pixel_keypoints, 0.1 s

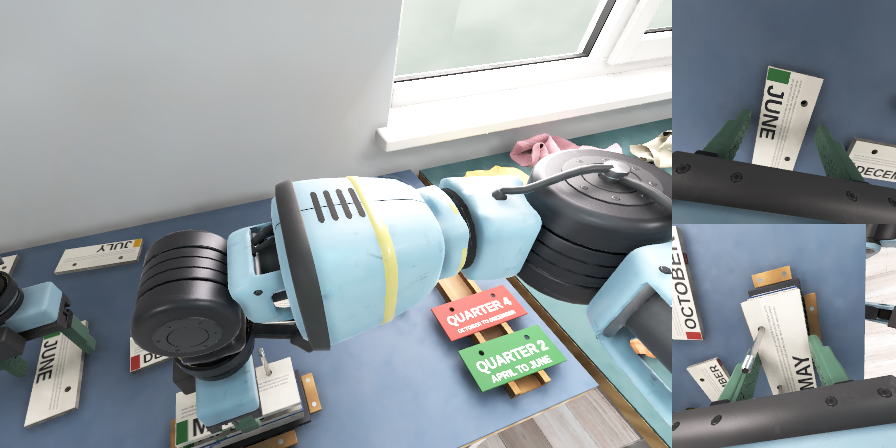R -108 200 387, 0 72 70, 32 66 -68, 56. L -404 188 467, 0 72 69, 92 -27 28, 75. Base. Head 0 44. Camera 1243, 0 -72 -69

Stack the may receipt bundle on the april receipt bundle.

R389690529408714516417801531 L164632514 B500500500
